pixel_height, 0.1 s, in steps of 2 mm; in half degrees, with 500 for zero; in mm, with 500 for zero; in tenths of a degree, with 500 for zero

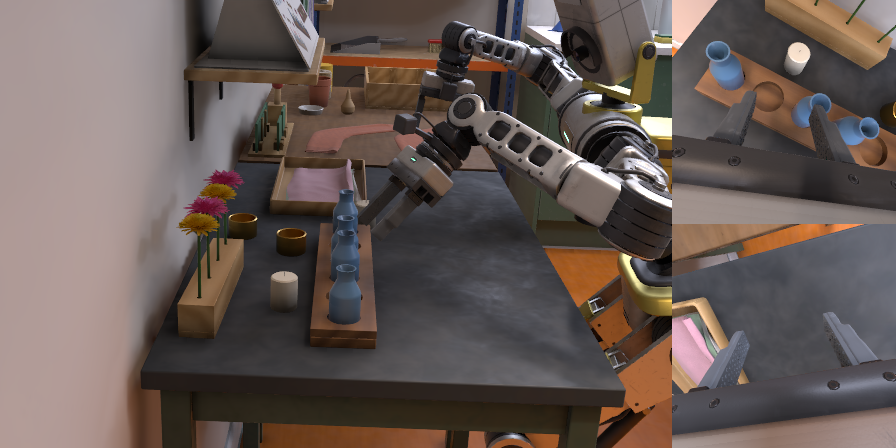R 239 440 1895, -17 99 1, 98 17 -2, 80. L 69 419 1194, -66 72 -19, -26 1 96, 58. Base. Camera 1352, 1 33 94, 100 -3 0

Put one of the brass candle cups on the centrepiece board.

R435129456 L369215466501508501500
